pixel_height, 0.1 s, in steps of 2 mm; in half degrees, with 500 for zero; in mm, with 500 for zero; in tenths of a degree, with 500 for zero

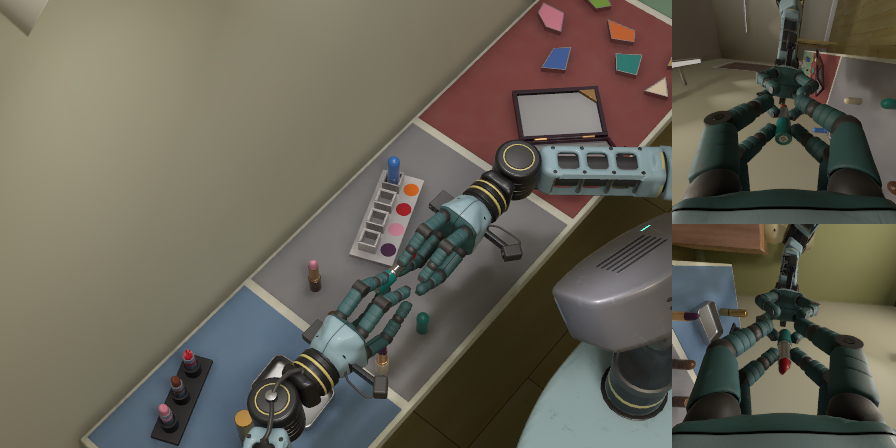R 58 1294 735, -68 0 -74, 6 -100 -5, 21, tips 19 -18 131, 19 18 131, -19 13 130, -19 -13 130. L 26 1291 698, 67 0 74, 6 100 -5, 20, tips 19 18 131, 19 -18 131, -19 -15 130, -19 15 130. Base. Camera 2288, -3 85 53, 100 4 0

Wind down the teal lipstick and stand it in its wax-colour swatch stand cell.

R412266503452500447501i500500500m500485493r500515493 L389297493548500553501t500500500i500500500m500513495r500486494
